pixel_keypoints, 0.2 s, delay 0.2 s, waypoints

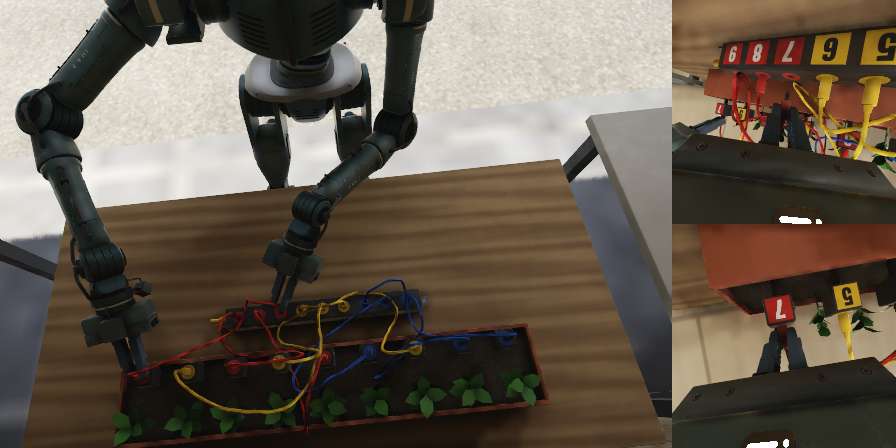R -363 269 723, 24 96 12, 97 -25 6, 11. L -118 164 819, -34 93 16, 91 36 -20, 11. Base. Camera 1729, -4 -40 -92

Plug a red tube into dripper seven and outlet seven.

R281621501288718499313708501 L461537500447619502438613499 B500500500
